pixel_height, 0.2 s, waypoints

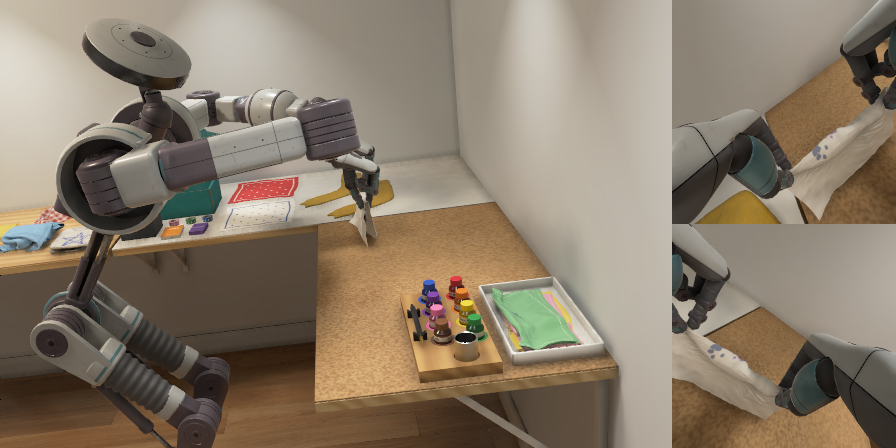R 3 621 1844, 0 100 1, 99 0 11, 0, tips 22 49 154, 24 68 156, 9 56 78. L 2 621 2050, 1 100 0, -100 1 7, 0, tips 22 -43 153, 25 -63 155, 9 -56 78. Base. Camera 759, -4 34 94, 99 13 0

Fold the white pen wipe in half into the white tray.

R363196152500500500500t501511497i503486495m500500500 L360176152t501492498i502510496m500500501 B500500500
